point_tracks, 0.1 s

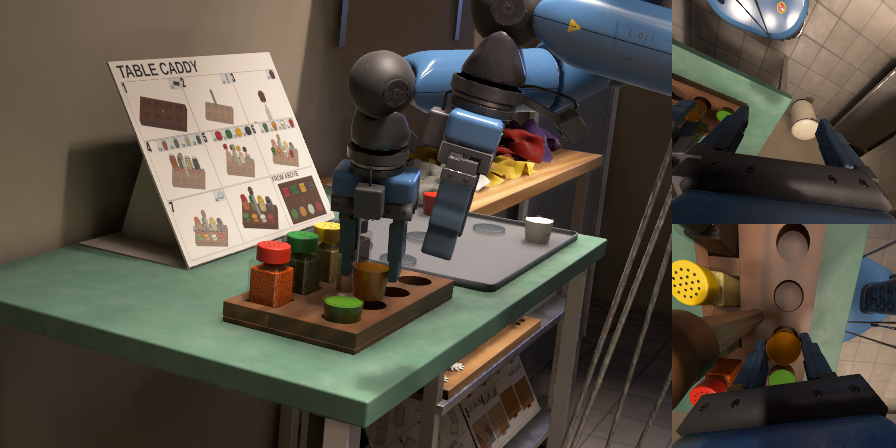R 42 50 1335, -4 92 39, 97 13 -21, 46. L 107 8 1092, -25 94 25, -20 20 -96, 94. Base. Camera 422, 8 -97 -23
0: (375.8, 170.3, 1.288)
1: (343.6, 261.1, 1.341)
2: (397.4, 268.7, 1.328)
10: (478.8, 113.2, 1.062)
11: (437.6, 244.3, 1.037)
12: (450.3, 219.6, 1.146)
base: (0.000, 0.000, 0.000)

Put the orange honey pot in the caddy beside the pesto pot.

0: (376.1, 175.8, 1.289)
1: (344.8, 266.4, 1.342)
2: (396.7, 273.8, 1.329)
10: (479.1, 113.2, 1.061)
11: (437.8, 244.4, 1.037)
12: (450.6, 219.6, 1.146)
